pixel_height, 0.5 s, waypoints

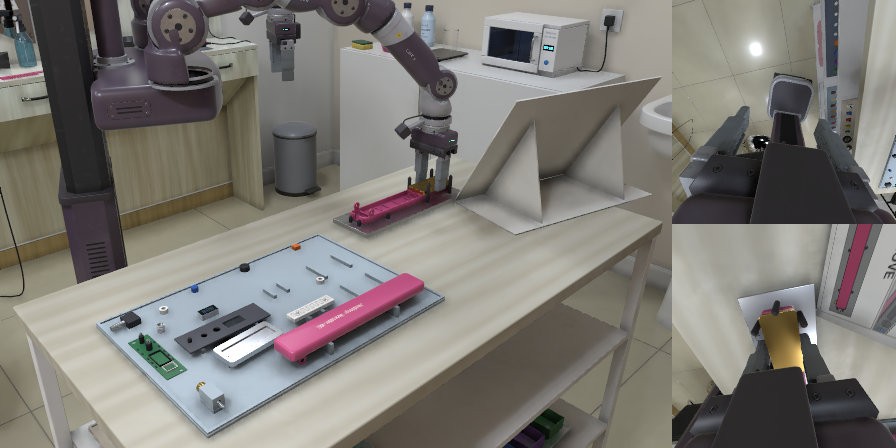R 212 530 1322, -1 100 1, 67 1 -74, 45. L -133 338 1570, 0 100 0, 34 0 -94, 94. Base. Camera 572, 0 43 90, 100 0 0

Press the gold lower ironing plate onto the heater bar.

R429179046499500500490 L280070236500500500500 B500500500
